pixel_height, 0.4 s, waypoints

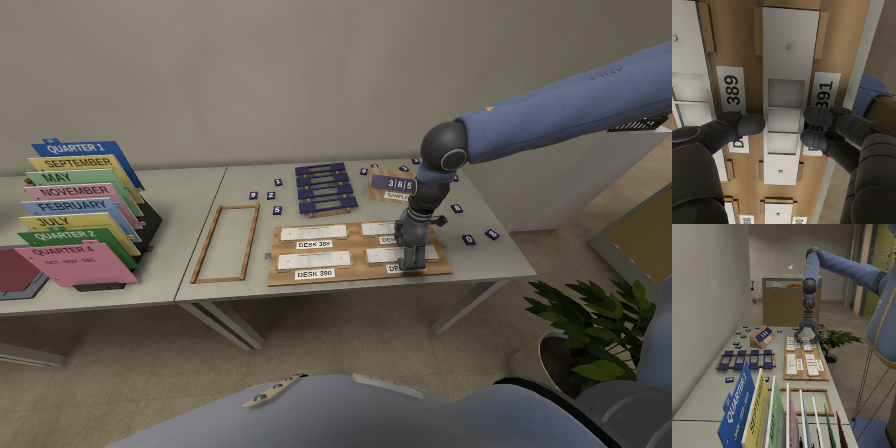R 201 586 374, -1 100 -1, 7 -1 -100, 41, tips 0 -33 159, 15 30 160, -15 31 160. Base. Head 1 50. Camera 606, 0 76 65, 100 0 0

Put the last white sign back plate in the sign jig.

R402250032500500500506t500497500i500502500m500502500 B500500500
